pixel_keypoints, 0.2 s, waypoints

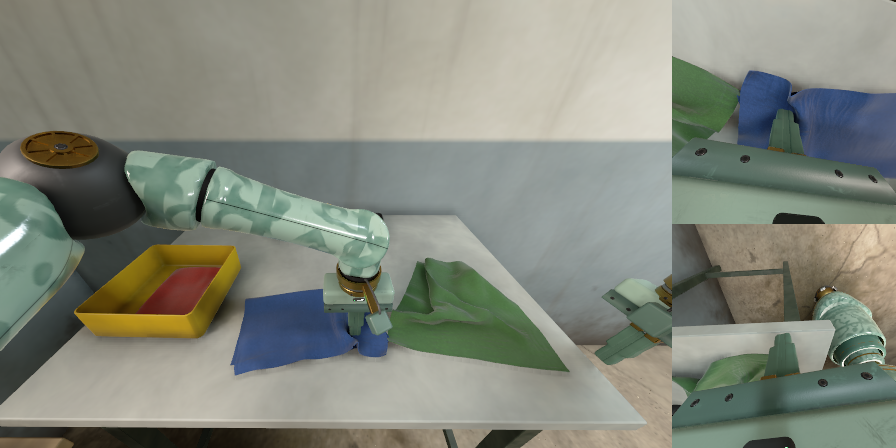R 445 213 364, -25 82 51, 17 55 -82, 0. L 36 196 426, 1 85 53, -100 1 0, 0. Base. Head 0 32. Camera 1243, 0 -85 -52

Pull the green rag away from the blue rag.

R843622505759680510778703499 L519595526510659521522660521 B500500500 E499500
